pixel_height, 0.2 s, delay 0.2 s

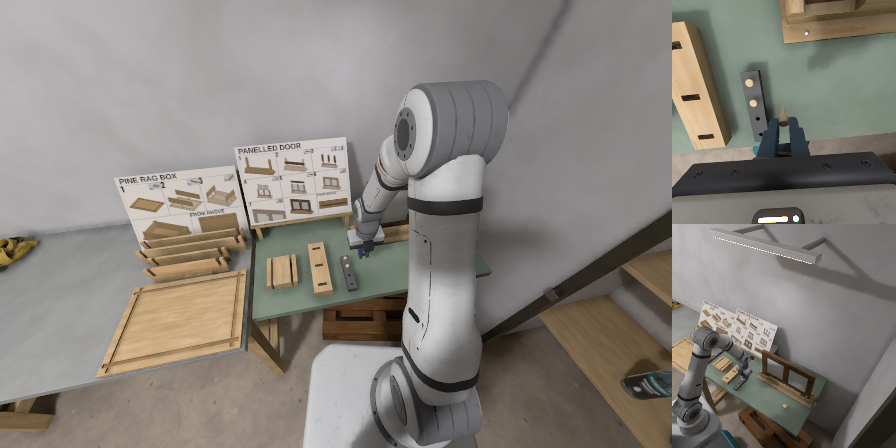R 97 652 460, 3 100 2, 98 -3 19, 13. Base. Camera 766, 0 73 68, 100 0 0

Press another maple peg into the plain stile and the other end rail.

R368247116537499506488 B500500500
